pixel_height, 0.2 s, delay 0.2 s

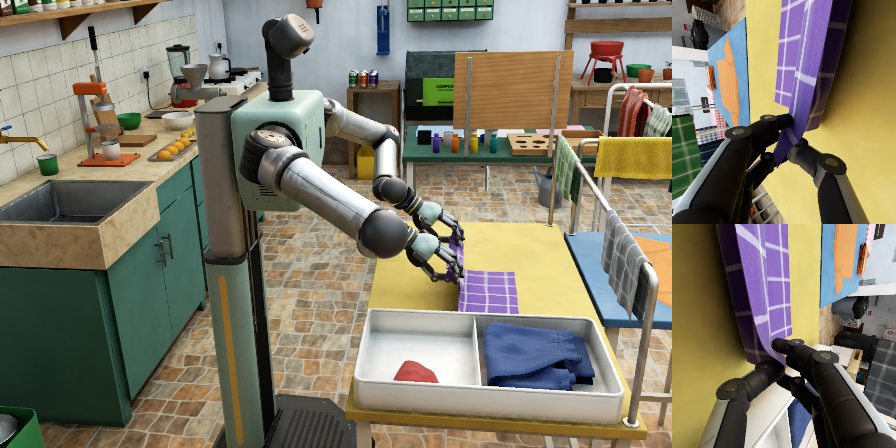R 282 762 1502, 77 62 -15, 61 -78 -11, 0, tips 0 -8 146, 23 -4 145, 0 9 149, -23 -4 144. L 325 762 1736, 77 62 -14, -61 78 11, 0, tips 0 3 145, 23 1 145, 0 -12 150, -23 1 145. Base. Camera 869, -1 37 93, 100 4 0

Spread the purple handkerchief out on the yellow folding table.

R441284077501500504501t500509495i500500500m500489496r500500500 L443247076501500505500t500490495i500500500m500513495r500500500 B500500500
